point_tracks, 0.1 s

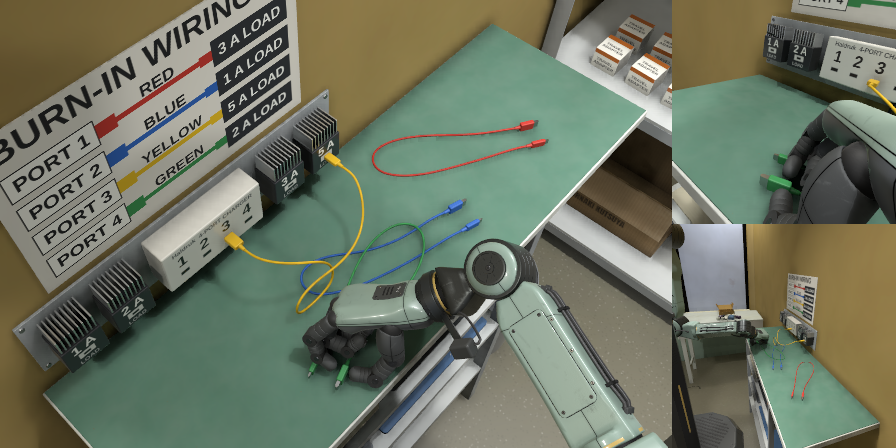R 7 200 988, -31 80 51, -92 -40 7, 6, tips 24 38 128, 24 75 131, 8 52 89, -13 48 80. Base. Camera 928, 0 -57 -82
0: (370.2, 305.3, 0.926)
1: (349.2, 376.2, 0.987)
2: (331.4, 368.2, 0.988)
3: (0.024, 0.038, 0.128)
4: (0.024, 0.075, 0.131)
5: (0.008, 0.052, 0.089)
6: (-0.013, 0.048, 0.080)
base: (0.000, 0.000, 0.000)

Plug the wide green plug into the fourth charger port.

0: (369.3, 307.5, 0.930)
1: (347.2, 377.6, 0.991)
2: (332.9, 371.2, 0.992)
3: (0.022, 0.041, 0.129)
4: (0.024, 0.070, 0.131)
5: (0.007, 0.053, 0.089)
